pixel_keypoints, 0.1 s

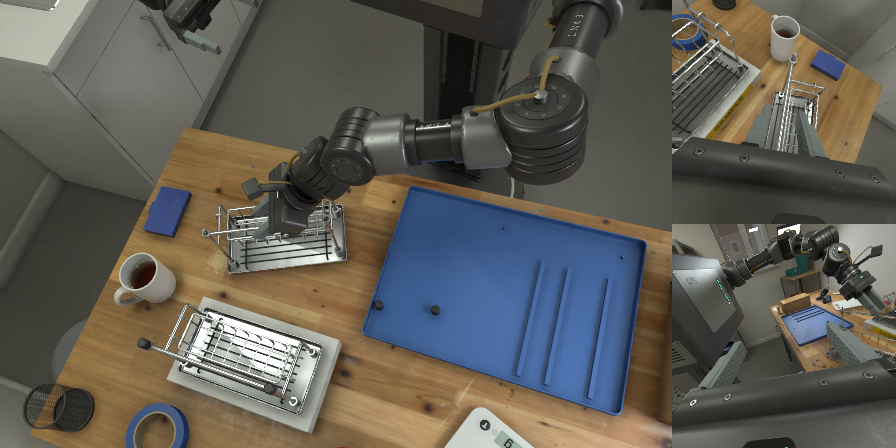R -191 -371 1000, 84 46 -27, -53 81 -25, 110. L -132 -3 943, -57 38 73, -6 -91 42, 34. Camera 1028, -15 -41 -90

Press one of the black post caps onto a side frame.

R347166500 L479458466439479468439522468
